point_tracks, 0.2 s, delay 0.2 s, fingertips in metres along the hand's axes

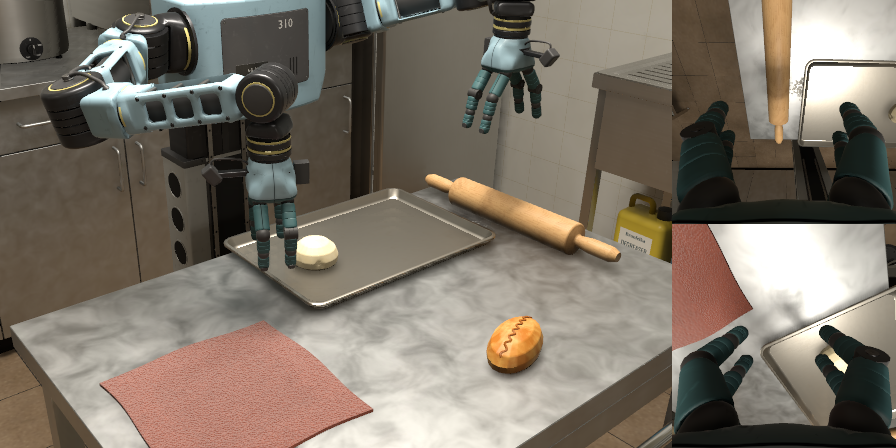R -89 29 1097, 0 90 43, -20 -42 88, 73, tips 19 -45 131, 19 45 131, -19 45 131, -19 -45 131. L 280 -182 1301, 0 90 43, -78 26 -57, 112, tips 19 66 131, 19 -66 131, -19 -66 131, -19 66 131. Camera 589, 0 -90 -43
0: (269.0, 164.3, 1.045)
1: (276.3, 258.9, 1.056)
2: (267.8, 229.3, 1.138)
3 thumb: (0.019, -0.045, 0.131)
4 index: (0.019, 0.045, 0.131)
5 middle: (-0.019, 0.045, 0.131)
6 ring: (-0.019, -0.045, 0.131)
10: (509.2, 42.8, 1.250)
11: (475.3, 121.9, 1.264)
12: (527.1, 107.5, 1.338)
13 thumb: (0.019, 0.066, 0.131)
14 index: (0.019, -0.066, 0.131)
15 middle: (-0.019, -0.066, 0.131)
16 ring: (-0.019, 0.066, 0.131)

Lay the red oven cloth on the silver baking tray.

0: (223.5, 200.8, 0.952)
1: (243.4, 302.1, 0.966)
2: (215.7, 270.7, 1.040)
5 middle: (-0.019, 0.044, 0.131)
6 ring: (-0.019, -0.044, 0.131)
